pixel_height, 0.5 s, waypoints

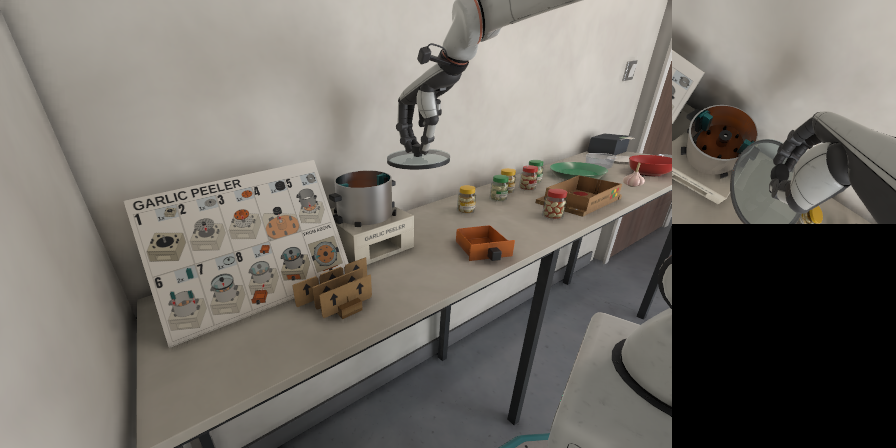R 194 189 843, 1 100 1, -47 0 88, 22, tips 22 44 176, 34 86 178, 8 87 178, -15 61 80, -31 59 72. Base. Camera 463, -4 42 91, 100 8 0

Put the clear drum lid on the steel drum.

R368150272500498501486t501516496i499493498m500491496r500501500l501500500 B500500500
